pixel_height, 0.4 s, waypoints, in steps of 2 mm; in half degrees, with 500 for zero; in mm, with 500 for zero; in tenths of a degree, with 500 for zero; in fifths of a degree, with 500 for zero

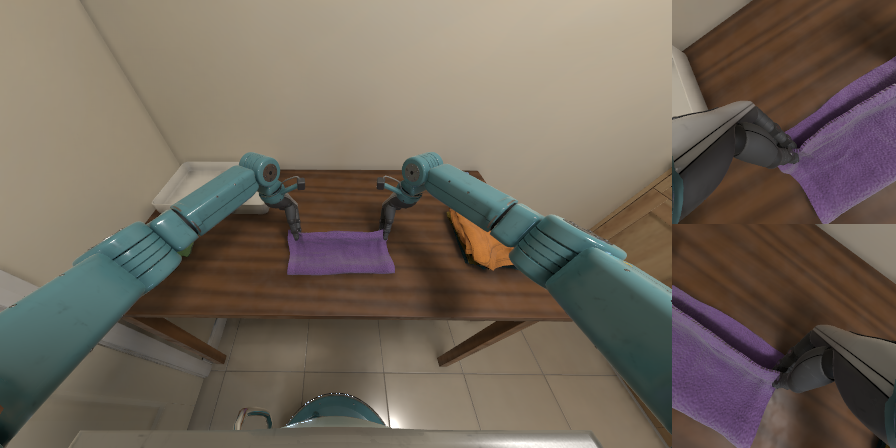R 140 512 412, -21 82 -54, 0 55 84, 0, tips 11 38 125, 22 48 125, 6 53 126. L -117 513 412, 21 82 -54, -1 -55 -84, 0, tips 16 -37 126, 22 -52 126, 5 -48 125. Base. Head 0 49. Camera 1353, 0 75 66, 100 0 0

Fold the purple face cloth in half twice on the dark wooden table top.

R383232416497500500500t509542477i496475485m499485492 L297233416497500500500t505457476i496528484m500511493 B500500500 E501500
